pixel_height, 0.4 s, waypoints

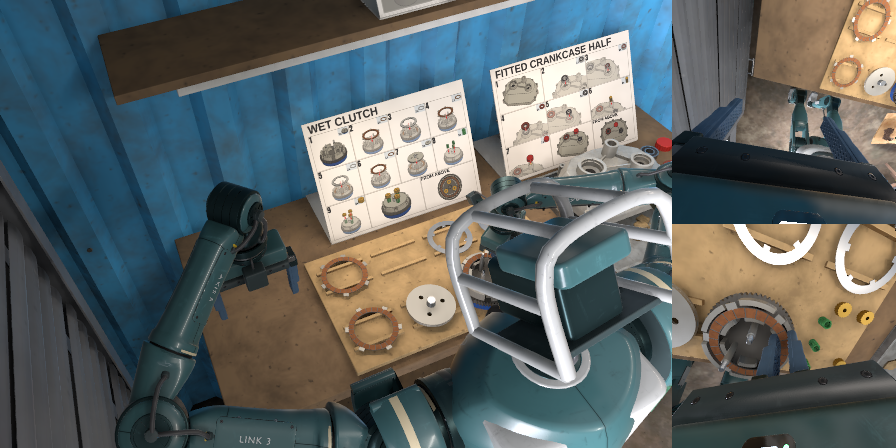R 302 1049 871, 7 99 9, 61 -12 78, 12. L -170 789 586, 1 100 1, 92 -1 39, 110. Base. Camera 1126, -4 73 69, 100 6 0

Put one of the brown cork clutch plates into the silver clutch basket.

R498255077500500501515
